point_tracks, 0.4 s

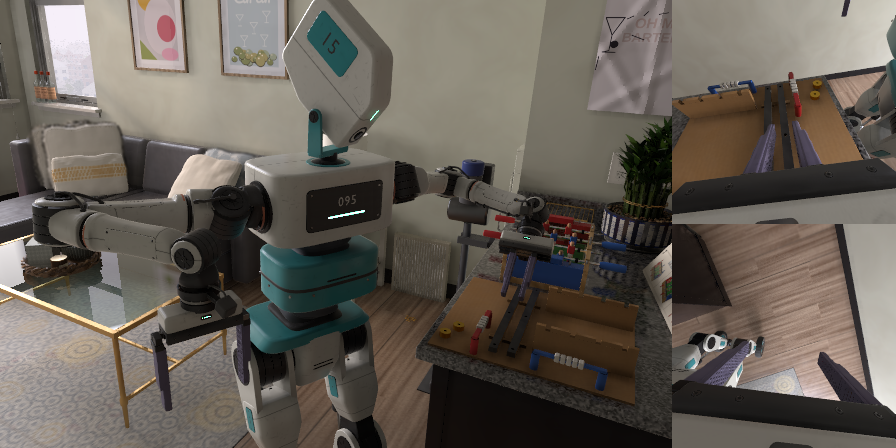R -227 286 899, -2 94 34, -83 17 -53, 128. L 441 172 1278, -39 81 -44, -87 -18 45, 31. Base. Camera 655, 2 -94 -34
0: (201.3, 326.4, 0.859)
1: (244.7, 372.5, 0.939)
2: (163.2, 401.2, 0.860)
10: (523.1, 252.0, 1.331)
11: (501.6, 289.5, 1.290)
12: (522.7, 294.4, 1.267)
base: (0.000, 0.000, 0.000)

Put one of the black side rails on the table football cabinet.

0: (201.1, 326.5, 0.859)
1: (244.5, 372.6, 0.939)
2: (163.0, 401.3, 0.860)
10: (522.2, 257.1, 1.331)
11: (500.7, 294.9, 1.289)
12: (521.8, 299.9, 1.266)
